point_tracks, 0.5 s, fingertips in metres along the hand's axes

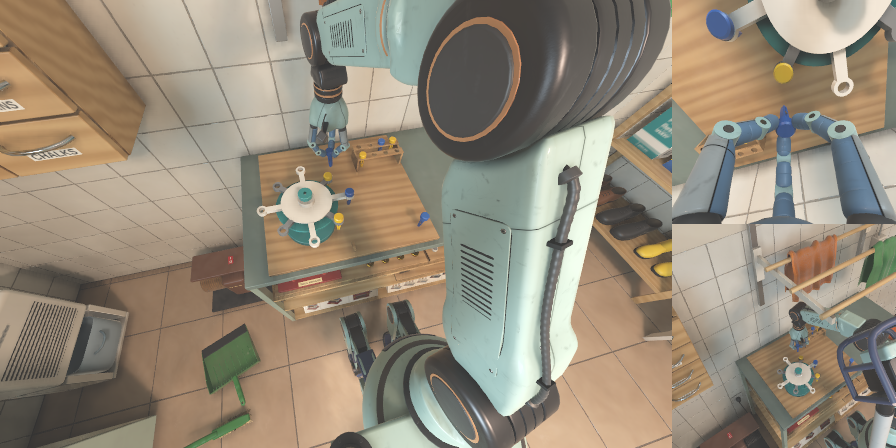R -16 -200 607, 0 49 87, -79 -53 30, 19, tips 0 -15 146, 16 10 146, -16 9 146. Base. Camera 596, 0 -50 -87
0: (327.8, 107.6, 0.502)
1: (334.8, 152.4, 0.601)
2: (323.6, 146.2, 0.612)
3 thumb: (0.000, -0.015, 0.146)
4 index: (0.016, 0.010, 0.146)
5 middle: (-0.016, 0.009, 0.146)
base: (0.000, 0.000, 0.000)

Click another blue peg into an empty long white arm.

0: (285.9, 96.7, 0.457)
1: (299.3, 144.9, 0.560)
2: (290.2, 142.8, 0.563)
3 thumb: (0.000, -0.010, 0.143)
4 index: (0.007, 0.005, 0.141)
5 middle: (-0.007, 0.004, 0.141)
